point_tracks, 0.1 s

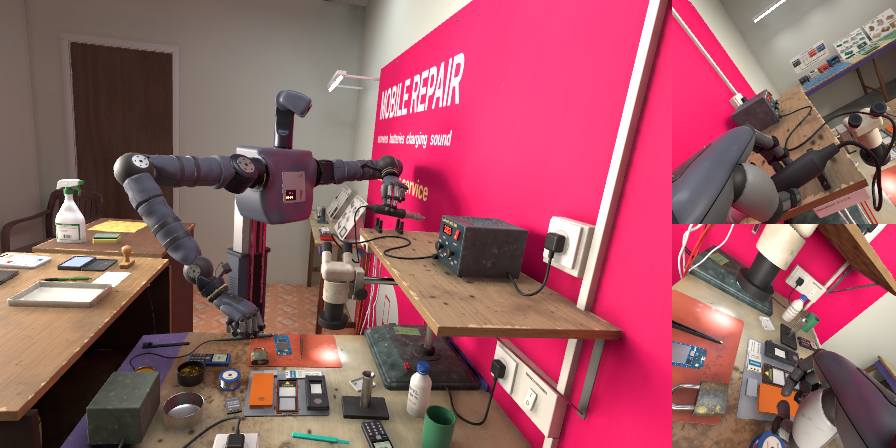R -231 303 985, 8 98 17, 97 -4 -24, 0, tips 17 37 106, 19 57 108, 6 43 74, -10 40 66, -22 39 60. L 174 -49 1259, -14 97 -19, -23 15 96, 25, tips 16 -26 124, 23 -66 125, 6 -66 125, -10 -43 56, -22 -41 51. Base. Camera 630, 9 -97 -21
0: (241.1, 295.0, 0.964)
1: (243.3, 338.3, 0.987)
2: (250.3, 338.6, 0.982)
3: (0.017, 0.037, 0.106)
4: (0.019, 0.057, 0.108)
5: (0.006, 0.043, 0.074)
6: (-0.010, 0.040, 0.066)
7: (-0.022, 0.039, 0.060)
10: (391.0, 174.5, 1.282)
11: (384.4, 209.6, 1.281)
12: (389.3, 207.1, 1.238)
13: (0.016, -0.026, 0.124)
14: (0.023, -0.066, 0.125)
15: (0.006, -0.066, 0.125)
16: (-0.010, -0.043, 0.056)
17: (-0.022, -0.041, 0.051)
base: (0.000, 0.000, 0.000)

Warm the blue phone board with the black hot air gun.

0: (240.9, 295.2, 0.964)
1: (243.2, 338.4, 0.987)
2: (250.1, 338.7, 0.982)
3: (0.017, 0.036, 0.106)
4: (0.019, 0.056, 0.108)
10: (390.7, 173.2, 1.245)
11: (387.7, 209.5, 1.242)
12: (390.5, 208.0, 1.213)
13: (0.020, -0.066, 0.106)
14: (0.021, -0.046, 0.118)
15: (0.005, -0.049, 0.118)
16: (-0.011, -0.043, 0.056)
17: (-0.021, -0.041, 0.052)
